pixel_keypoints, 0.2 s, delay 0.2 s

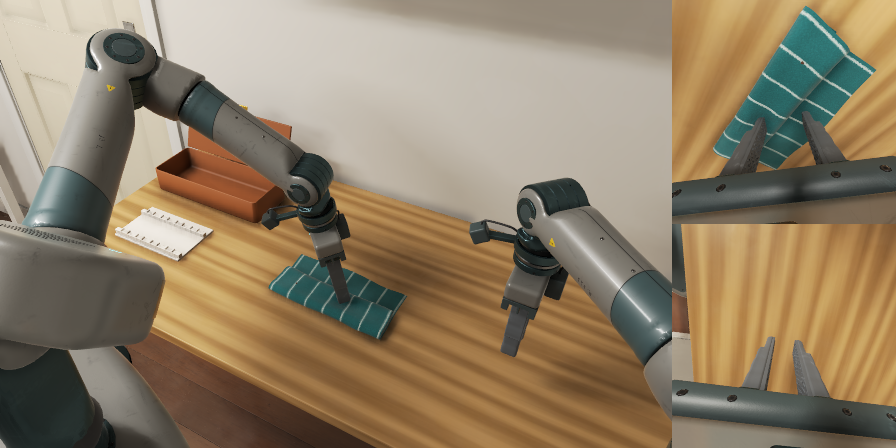R 282 183 862, 1 79 62, 51 -53 68, 29. L 6 120 1067, 21 75 63, -22 -59 77, 56. Base. Camera 778, -1 -79 -61

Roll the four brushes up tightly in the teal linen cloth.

R680580519660674519667648515 L503490526511540522519574527 B500500500
